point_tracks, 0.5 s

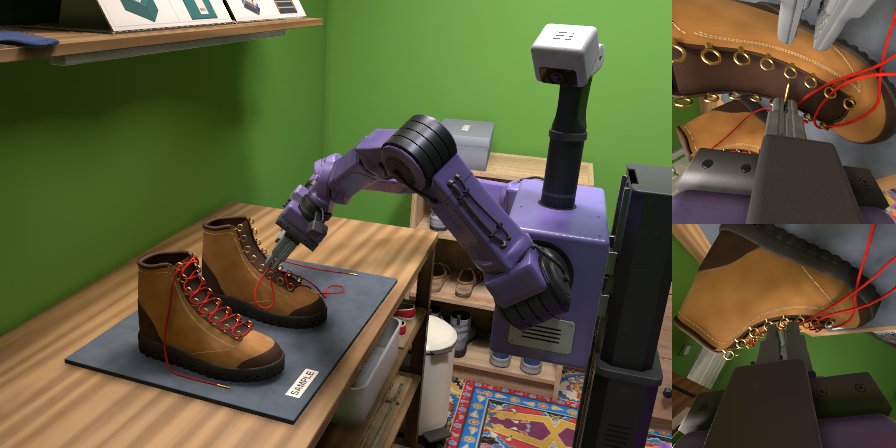R -110 35 1453, -49 74 -47, 79 60 13, 12. L -127 76 1371, -62 75 24, 79 61 12, 3. Base. Camera 671, 4 -94 -34
0: (312.3, 199.4, 1.509)
1: (278.4, 234.9, 1.451)
2: (290.2, 243.8, 1.455)
10: (308.3, 215.9, 1.342)
11: (277.1, 263.5, 1.372)
12: (268.1, 256.7, 1.369)
base: (0.000, 0.000, 0.000)

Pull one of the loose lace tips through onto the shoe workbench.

0: (311.1, 202.0, 1.504)
1: (276.8, 237.6, 1.447)
2: (288.6, 246.5, 1.451)
10: (307.0, 216.3, 1.348)
11: (275.4, 263.7, 1.376)
12: (267.6, 257.9, 1.373)
